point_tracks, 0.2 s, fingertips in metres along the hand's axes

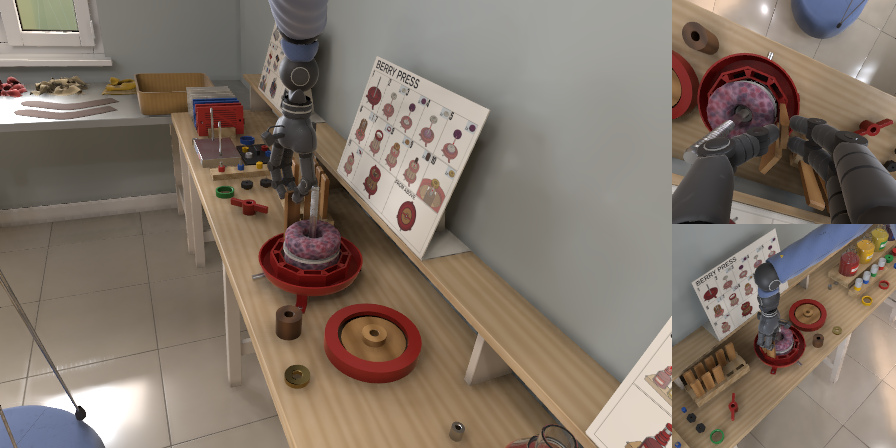R -97 -73 1067, -9 85 52, -66 -45 61, 11, tips 0 -17 176, 15 16 178, -15 16 178. Base. Camera 1452, 8 -86 -50
0: (294.4, 139.9, 1.005)
1: (295.9, 193.2, 1.058)
2: (287.6, 187.7, 1.077)
3 thumb: (0.000, -0.017, 0.176)
4 index: (0.015, 0.016, 0.178)
5 middle: (-0.015, 0.016, 0.178)
base: (0.000, 0.000, 0.000)

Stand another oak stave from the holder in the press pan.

0: (295.2, 124.3, 1.001)
1: (298.3, 179.0, 1.053)
2: (286.5, 172.8, 1.074)
3 thumb: (0.000, -0.022, 0.176)
4 index: (0.015, 0.021, 0.178)
5 middle: (-0.015, 0.021, 0.178)
